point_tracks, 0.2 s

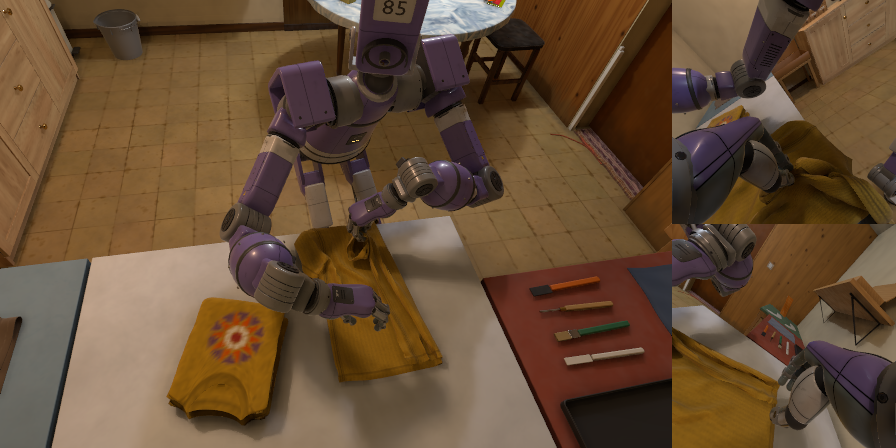R 56 190 814, 27 63 73, 96 -25 -14, 33, tips 15 23 124, 21 70 126, 4 71 125, -12 70 122. L 63 14 1032, -6 59 81, 97 -14 18, 0, tips 15 -38 125, 20 -51 126, 4 -50 126, -13 -47 122. Base. Camera 1695, 5 -62 -79
0: (348.1, 286.2, 0.727)
1: (350.2, 319.1, 0.818)
2: (375.3, 313.5, 0.811)
3: (0.015, 0.023, 0.124)
4: (0.021, 0.070, 0.126)
5: (0.004, 0.071, 0.125)
6: (-0.012, 0.070, 0.122)
10: (365.5, 198.9, 0.936)
11: (363.4, 228.0, 1.034)
12: (355.9, 229.1, 1.031)
13: (0.015, -0.038, 0.125)
14: (0.020, -0.051, 0.126)
15: (0.004, -0.050, 0.126)
16: (-0.013, -0.047, 0.122)
base: (0.000, 0.000, 0.000)

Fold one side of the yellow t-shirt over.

0: (348.2, 286.2, 0.727)
1: (350.3, 319.1, 0.818)
2: (375.3, 313.5, 0.811)
6: (-0.012, 0.071, 0.122)
10: (370.0, 195.7, 0.930)
11: (367.5, 225.3, 1.028)
12: (360.0, 226.4, 1.025)
13: (0.019, -0.071, 0.109)
14: (0.019, -0.030, 0.116)
15: (0.005, -0.040, 0.120)
